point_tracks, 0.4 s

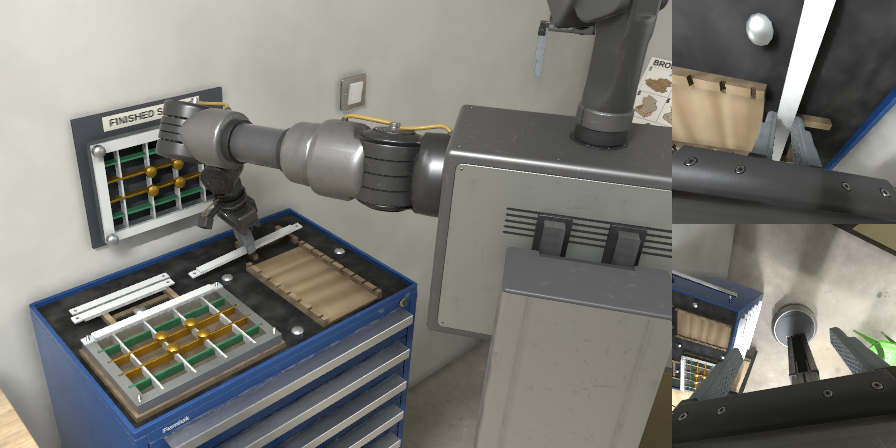R 427 -274 1238, -3 87 49, 96 15 -22, 110. L -203 48 1567, 16 76 63, -64 -41 65, 20. Base. Camera 850, 3 -87 -49
0: (585.1, 2.5, 1.180)
1: (534.5, 67.3, 1.252)
2: (609.5, 74.7, 1.224)
10: (232.3, 203.4, 1.491)
11: (241.2, 240.6, 1.580)
12: (250.8, 247.9, 1.554)
base: (0.000, 0.000, 0.000)

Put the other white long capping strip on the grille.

0: (585.7, 2.4, 1.178)
1: (535.0, 67.3, 1.251)
2: (610.0, 74.7, 1.223)
10: (226.1, 203.1, 1.416)
11: (237.5, 244.6, 1.498)
12: (242.6, 248.5, 1.485)
